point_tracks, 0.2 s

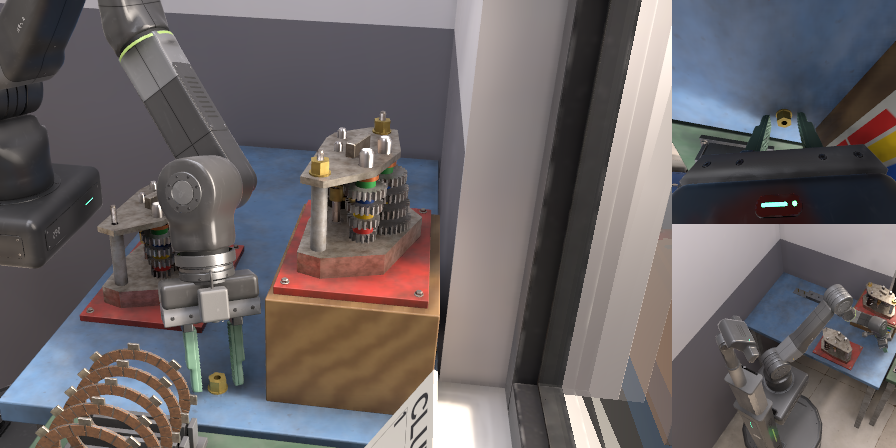R -141 181 876, 7 99 12, 95 -11 30, 38. Base. Camera 566, 3 -90 -44
0: (206.4, 276.6, 0.862)
1: (191.4, 380.0, 0.868)
2: (240.0, 371.8, 0.885)
base: (0.000, 0.000, 0.000)

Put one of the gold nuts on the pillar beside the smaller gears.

0: (206.3, 276.6, 0.861)
1: (207.4, 377.3, 0.873)
2: (224.3, 374.4, 0.879)
